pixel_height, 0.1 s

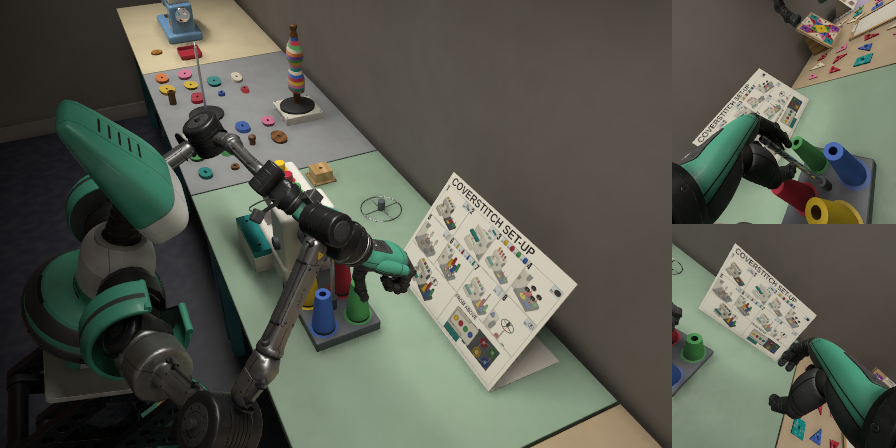R 74 685 658, 1 100 1, 91 -1 41, 45, tips 15 17 124, 24 77 126, 6 77 125, -10 41 66, -21 40 59. L -14 814 883, 23 97 -9, -91 25 34, 23, tips 15 -28 124, 24 -65 126, 6 -66 125, -10 -41 65, -22 -39 59. Base. Camera 1008, 0 63 77, 100 0 0

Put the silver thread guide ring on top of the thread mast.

R379289323t500500500i500500500m500500500r500500500l500500500 Lt500500500i500500500m500500500r500500500l500500499 B500500500
